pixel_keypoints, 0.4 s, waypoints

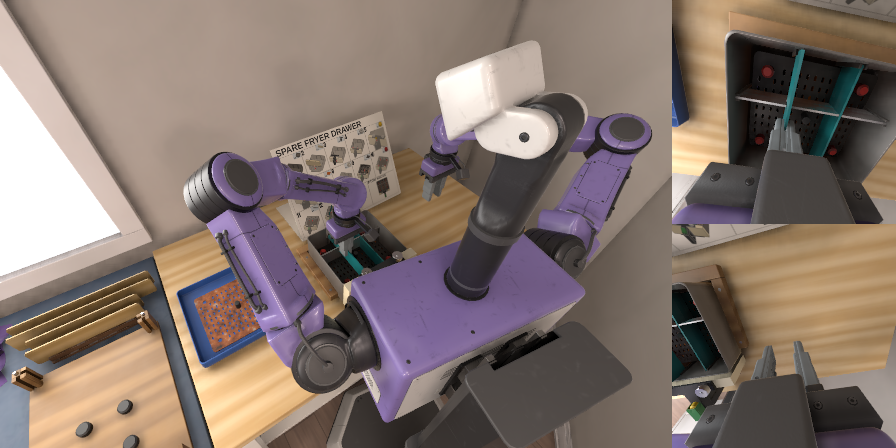R 281 -90 948, 0 69 73, 84 -39 37, 28. L 27 72 913, 1 69 72, 84 -40 37, 2. Base. Camera 796, -1 -69 -72

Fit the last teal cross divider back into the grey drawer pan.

R604402500 L508498509511539507506543510 B500500500
